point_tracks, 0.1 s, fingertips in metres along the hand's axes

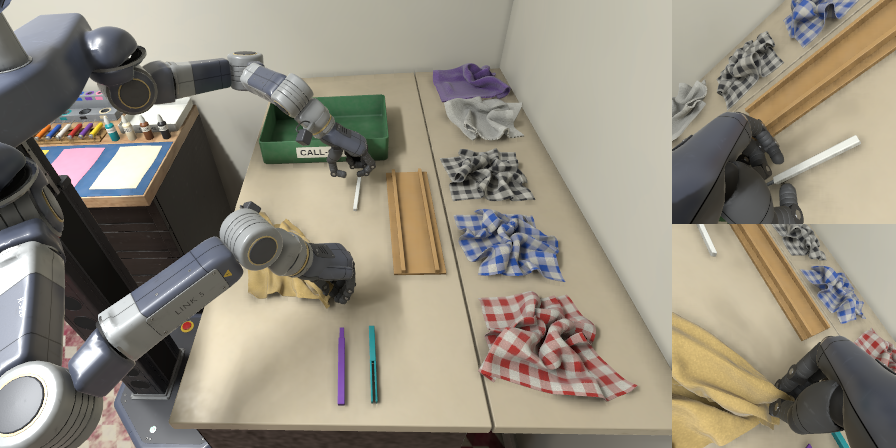R -11 115 755, 7 71 70, 87 -39 31, 0, tips 15 40 125, 22 51 126, 5 46 125, -13 47 122, -28 49 110. L 38 -110 984, 7 72 69, -100 3 7, 11, tips 17 -28 107, 18 -66 108, 6 -43 74, -10 -40 66, -22 -39 59. Base. Camera 641, -7 -72 -70
0: (323.5, 241.4, 0.671)
1: (324.3, 288.8, 0.752)
2: (333.9, 284.0, 0.758)
3 thumb: (0.015, 0.040, 0.125)
4 index: (0.022, 0.051, 0.126)
5 middle: (0.005, 0.046, 0.125)
6 ring: (-0.013, 0.047, 0.122)
7 little: (-0.028, 0.049, 0.110)
10: (348.3, 132.4, 0.901)
11: (344.3, 176.7, 0.986)
12: (357.5, 176.1, 0.983)
13 thumb: (0.017, -0.028, 0.107)
14 index: (0.018, -0.066, 0.108)
15 middle: (0.006, -0.043, 0.074)
16 ring: (-0.010, -0.040, 0.066)
17 little: (-0.022, -0.039, 0.059)
base: (0.000, 0.000, 0.000)

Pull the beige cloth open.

3 thumb: (0.021, 0.080, 0.102)
4 index: (0.018, 0.027, 0.114)
5 middle: (0.006, 0.036, 0.119)
6 ring: (-0.013, 0.048, 0.122)
7 little: (-0.028, 0.050, 0.110)
10: (338.9, 134.3, 0.884)
11: (335.6, 179.2, 0.968)
12: (349.1, 178.5, 0.966)
14 index: (0.018, -0.066, 0.107)
15 middle: (0.007, -0.043, 0.074)
16 ring: (-0.010, -0.040, 0.065)
17 little: (-0.021, -0.039, 0.058)
